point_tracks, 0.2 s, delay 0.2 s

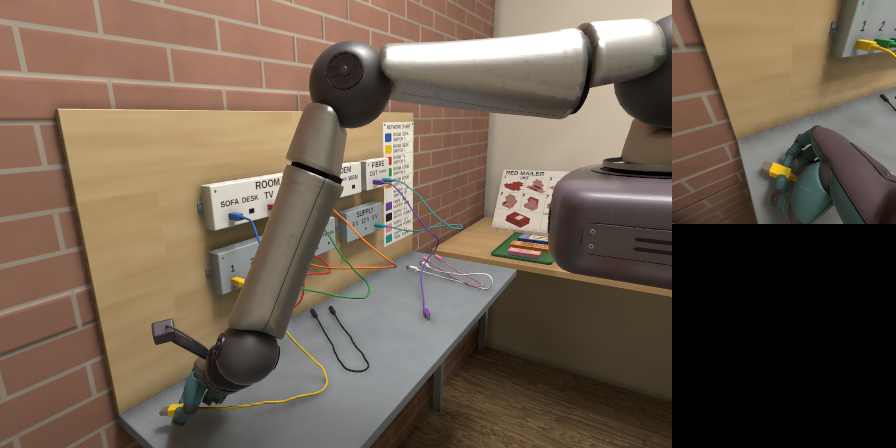R -247 300 618, -52 84 13, -13 -23 96, 3, tips 19 34 107, 18 58 109, 6 45 63, -10 42 56, -22 42 51. Base. Camera 1278, -4 -97 -24
0: (216.2, 351.5, 0.603)
1: (177.7, 417.1, 0.607)
2: (181.4, 407.0, 0.629)
3: (0.019, 0.034, 0.107)
4: (0.018, 0.058, 0.109)
5: (0.006, 0.045, 0.063)
6: (-0.010, 0.042, 0.056)
7: (-0.022, 0.042, 0.051)
base: (0.000, 0.000, 0.000)

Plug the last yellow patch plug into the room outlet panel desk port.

0: (262.1, 335.3, 0.524)
1: (216.8, 403.1, 0.541)
2: (221.5, 393.5, 0.560)
3: (0.022, 0.059, 0.088)
4: (0.025, 0.032, 0.088)
6: (-0.011, 0.042, 0.056)
7: (-0.021, 0.041, 0.052)
